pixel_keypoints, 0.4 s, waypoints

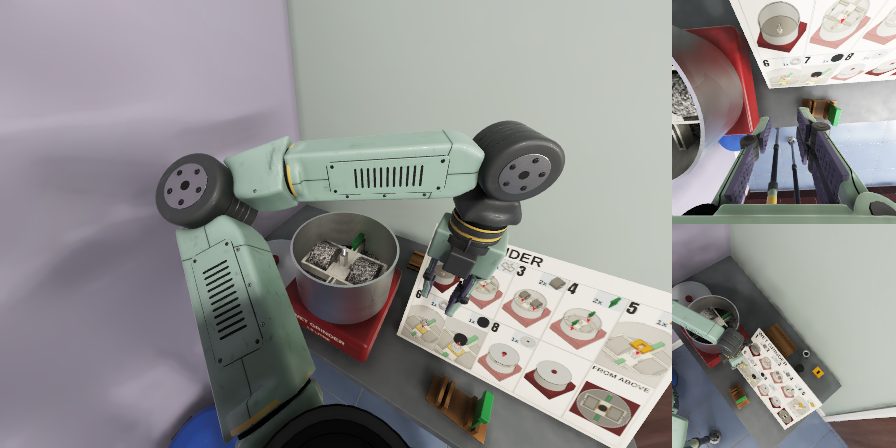R 185 123 395, 0 78 62, 82 36 -44, 33. Base. Camera 581, 0 -78 -62

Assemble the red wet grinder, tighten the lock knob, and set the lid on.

R686687448634717461669750453
